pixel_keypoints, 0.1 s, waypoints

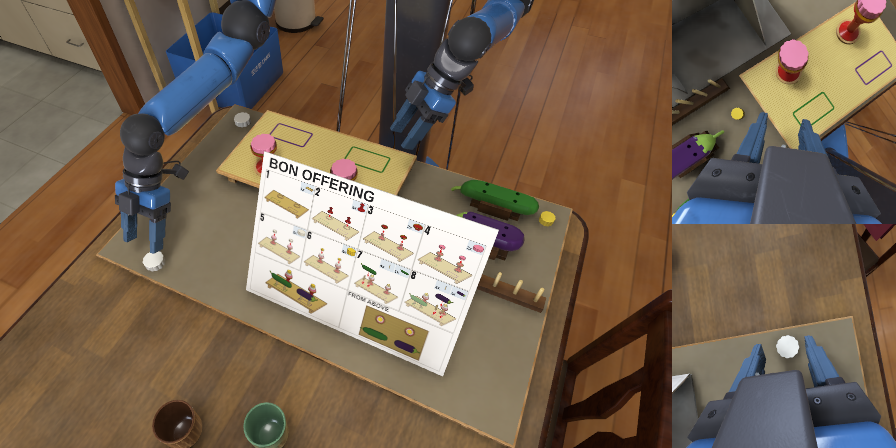R -391 33 968, -18 88 45, -90 -33 29, 58. L 143 -187 998, -45 66 60, -34 -75 57, 46. Base. Camera 1595, -3 -60 -80

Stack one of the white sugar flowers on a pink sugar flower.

R310452515324541513295522513 L599294499560351500573381500 B500500500
